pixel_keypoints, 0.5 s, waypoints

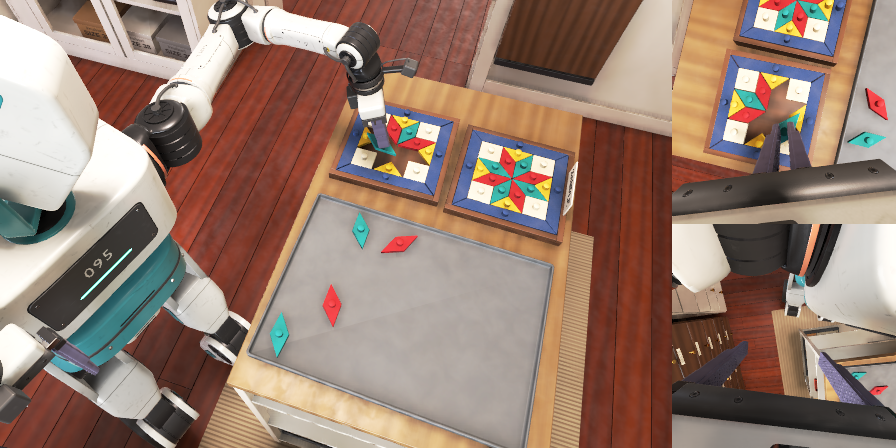R -389 250 673, -1 50 86, 56 -71 42, 128. L 103 -188 1090, 25 48 84, 4 86 -51, 13. Base. Camera 936, 1 -50 -86

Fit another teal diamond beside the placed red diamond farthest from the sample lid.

R163745500 L536297559547357557545343553 B499500500
